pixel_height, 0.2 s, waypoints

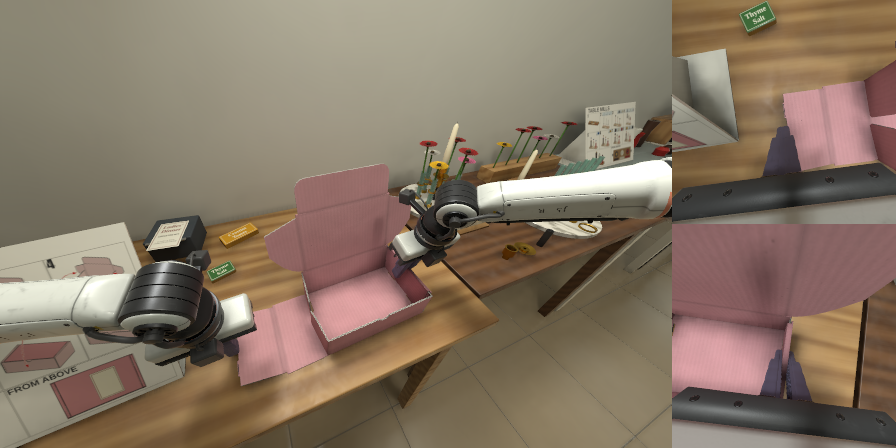R 162 443 372, -11 95 28, 92 0 39, 8. L -202 457 194, -9 97 22, 92 0 39, 0. Camera 489, 0 62 79, 100 0 0

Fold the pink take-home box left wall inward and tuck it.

R397272043499500500497 L235340048507503485500
